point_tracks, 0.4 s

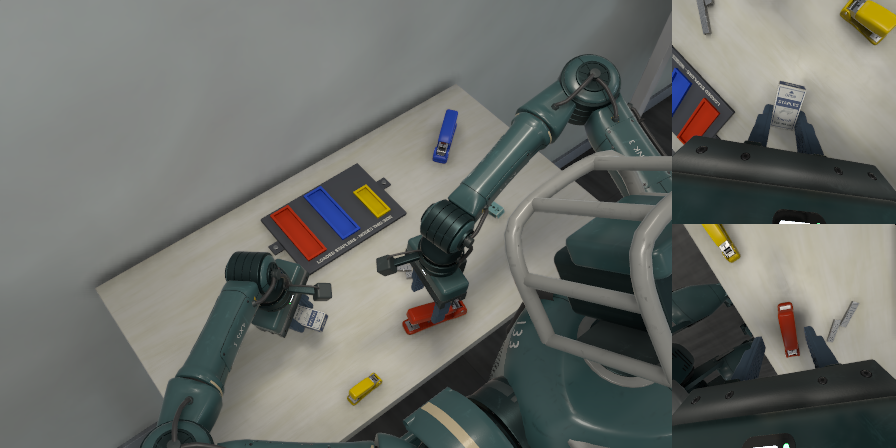R 153 127 1173, -3 59 81, -43 -73 52, 56. L -59 156 1200, 30 41 86, -35 89 -30, 31. Base. Camera 1124, -1 -58 -81
0: (437.3, 259.5, 1.076)
1: (438.7, 317.5, 1.153)
2: (415.8, 281.4, 1.193)
10: (273.7, 291.8, 1.096)
11: (294.8, 328.5, 1.192)
12: (305.6, 300.8, 1.207)
base: (0.000, 0.000, 0.000)

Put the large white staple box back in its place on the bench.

0: (436.7, 263.4, 1.076)
1: (439.8, 320.3, 1.153)
2: (417.1, 283.9, 1.193)
10: (262.1, 292.3, 1.094)
11: (266.2, 334.2, 1.187)
12: (288.1, 314.4, 1.202)
